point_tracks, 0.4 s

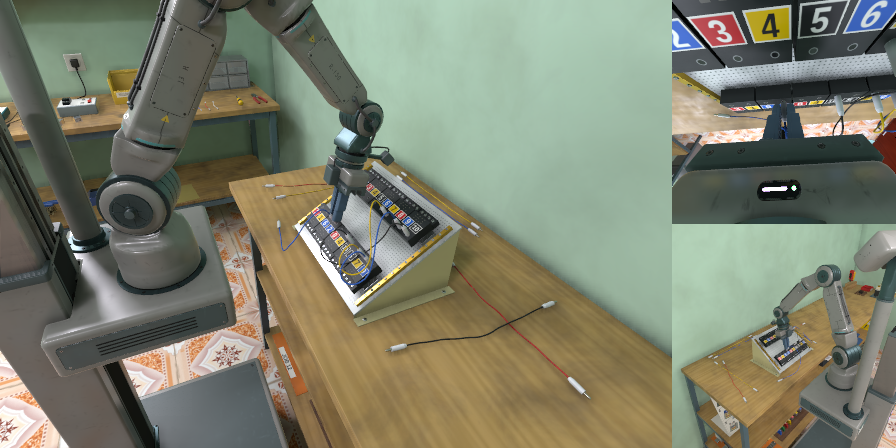R 0 -22 866, -23 87 44, 42 50 -76, 8. Base. Camera 564, 1 -84 -55
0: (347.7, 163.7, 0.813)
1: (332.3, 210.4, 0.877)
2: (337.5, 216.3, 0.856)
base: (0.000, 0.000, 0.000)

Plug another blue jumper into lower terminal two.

0: (349.9, 167.4, 0.820)
1: (335.6, 214.1, 0.882)
2: (339.4, 218.5, 0.867)
